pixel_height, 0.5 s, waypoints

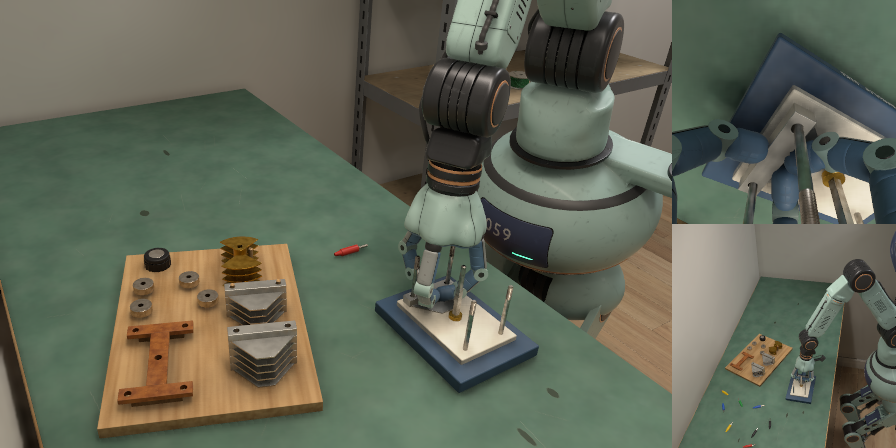R 137 470 610, -4 100 -9, 54 -6 -84, 10, tips 0 -20 132, 5 6 132, -9 7 130. Base. Camera 497, 2 52 86, 100 -3 0

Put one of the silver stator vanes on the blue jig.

R434286043500500500515t500492500i512506500m492504502 B500500500
